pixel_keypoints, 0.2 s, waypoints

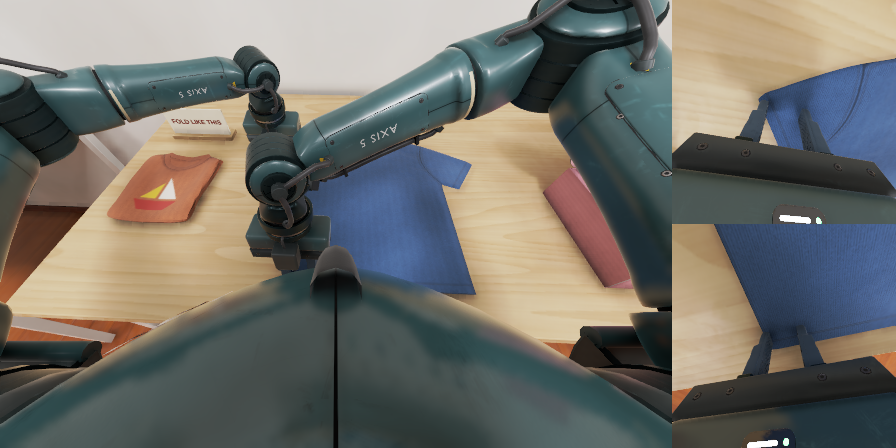R -64 84 394, 0 68 73, 100 4 -4, 36. L -135 -168 570, 0 43 91, 100 4 -2, 43. Base. Head 0 55. Camera 1165, 0 -57 -82

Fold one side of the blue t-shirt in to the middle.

R454502511449569508477571509 L435342505458402504436402504 B500500500
